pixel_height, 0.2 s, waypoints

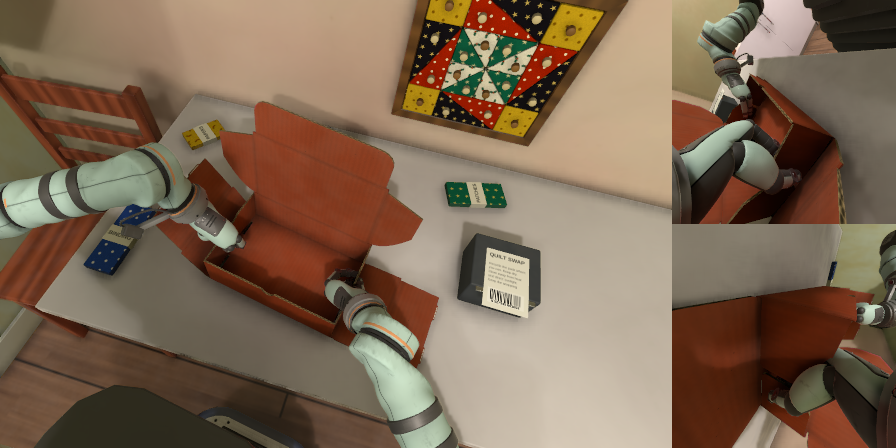R 70 630 284, 38 62 69, -91 10 41, 0, tips 14 30 104, 18 40 105, 3 40 104. L -161 608 334, -4 97 25, -90 -14 41, 2, tips 13 -26 104, 17 -41 105, 3 -42 105. Base. Camera 659, 5 84 54, 100 -6 0

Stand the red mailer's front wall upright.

R353279027502500499500t504529485i497482491m500496498 L220234093498500495520t500509500i501483499m500485500 B500500500
